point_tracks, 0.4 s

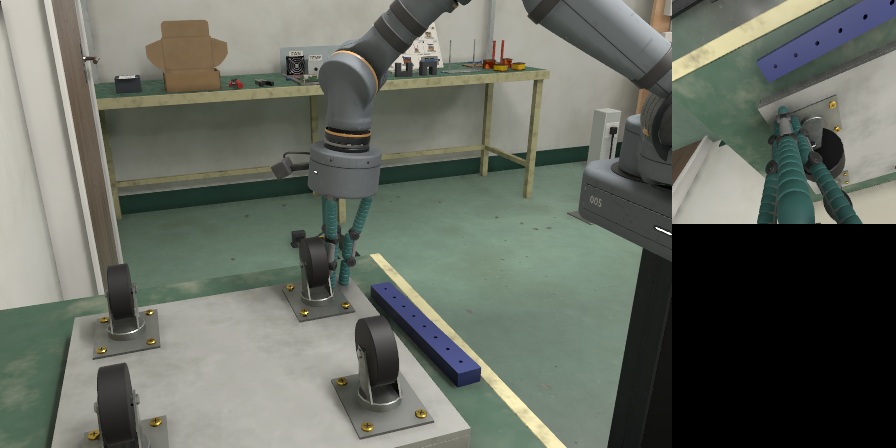R -3 79 886, -9 94 34, 60 32 -73, 14. Base. Camera 1215, -2 -93 -36
0: (340.4, 199.8, 0.845)
1: (326.5, 271.0, 0.899)
2: (340.1, 279.9, 0.874)
base: (0.000, 0.000, 0.000)

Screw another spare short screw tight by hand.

0: (340.8, 198.7, 0.850)
1: (321.7, 269.5, 0.903)
2: (346.6, 280.1, 0.874)
